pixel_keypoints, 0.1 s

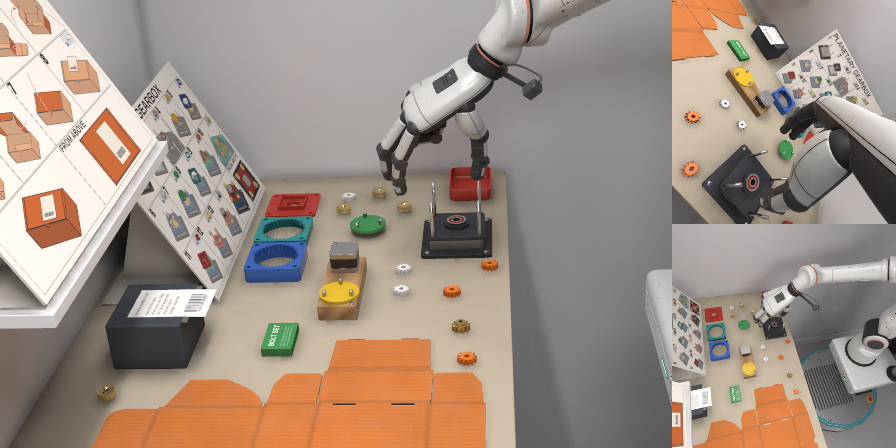R 166 -79 1805, 6 77 64, -99 14 -7, 106, tips 22 4 177, 34 132 178, 9 132 178, -14 57 94, -30 56 84. Base. Camera 1677, -9 -89 -44

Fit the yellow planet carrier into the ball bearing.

R580346485614435483550447485t500514500i500489500m500488500r500499499l500501500 B500500500
